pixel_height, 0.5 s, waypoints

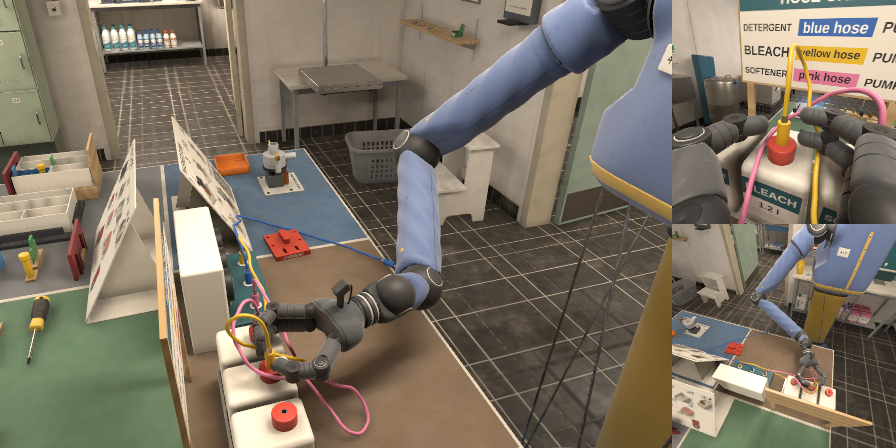R -111 585 614, -82 0 -58, -58 -2 82, 35, tips 0 -30 159, 15 28 160, -15 28 159. Base. Camera 764, 0 49 87, 100 0 0

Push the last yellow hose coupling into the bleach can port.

R265354180500500500501t500501499i500500500m500501501 B500500500
